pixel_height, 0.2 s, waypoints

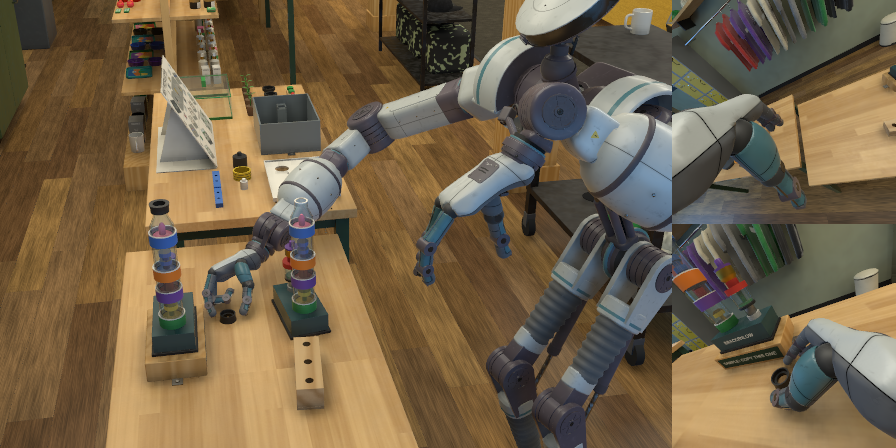R -274 1102 1722, 6 54 -84, -100 1 -7, 33, tips 22 21 154, 22 95 155, 8 54 93. L 187 621 1106, -1 100 -1, 90 1 43, 119, tips 22 14 152, 30 -130 154, 6 -130 154. Base. Camera 1123, 0 45 89, 100 1 0

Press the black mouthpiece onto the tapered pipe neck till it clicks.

R227312016501500500501t500500500i500500500m500500500 L464257503501500499500 B500500500
